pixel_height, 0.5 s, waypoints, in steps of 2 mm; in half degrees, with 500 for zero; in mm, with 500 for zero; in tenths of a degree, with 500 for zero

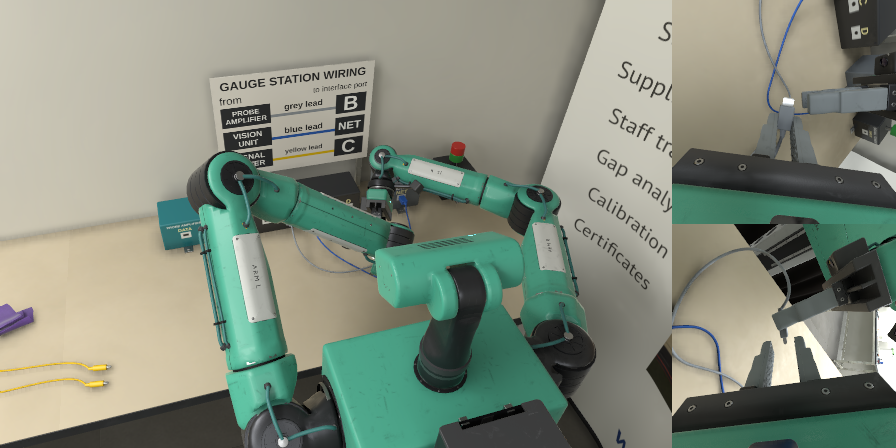R 127 938 963, -10 54 -83, -25 -83 -51, 26. L 147 950 923, 2 81 59, 34 -56 75, 16. Base. Camera 1927, 2 67 74, 100 -3 0

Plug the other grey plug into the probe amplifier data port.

R404232505545504485500 L362255489494513508484 B500500500
